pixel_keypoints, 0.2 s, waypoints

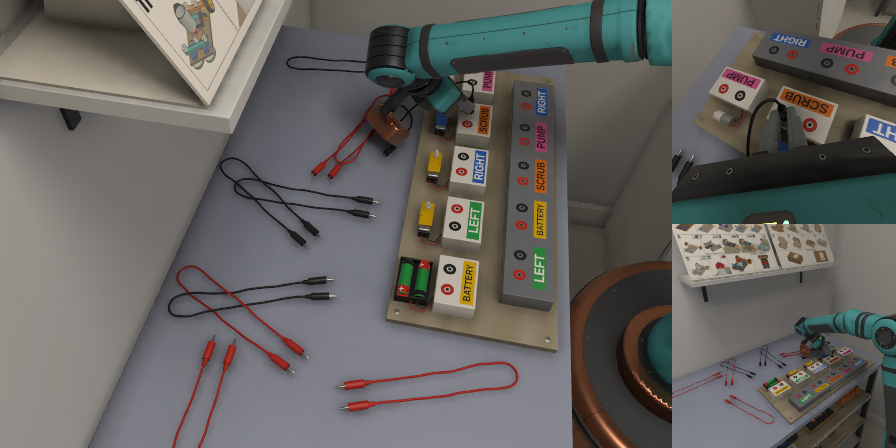R 242 -227 1193, 67 21 71, 39 72 -58, 11. Camera 852, 0 -63 -78

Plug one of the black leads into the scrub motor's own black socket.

R591289507624320504629330510
